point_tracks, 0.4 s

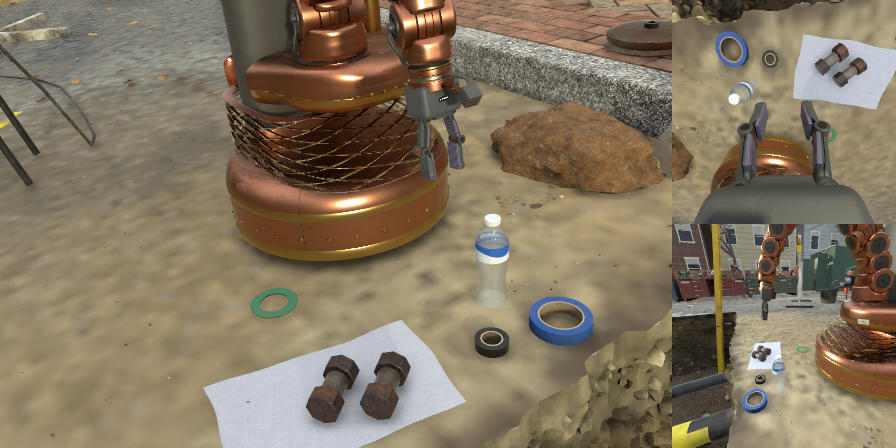R 169 -93 984, 20 91 37, -85 34 -39, 44. Camera 802, -12 -85 -51
0: (431.0, 89.4, 0.939)
1: (457.0, 158.1, 0.996)
2: (425.4, 170.4, 0.972)

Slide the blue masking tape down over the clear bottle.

0: (469.4, 120.5, 0.998)
1: (498.6, 185.4, 1.039)
2: (468.2, 197.3, 1.017)
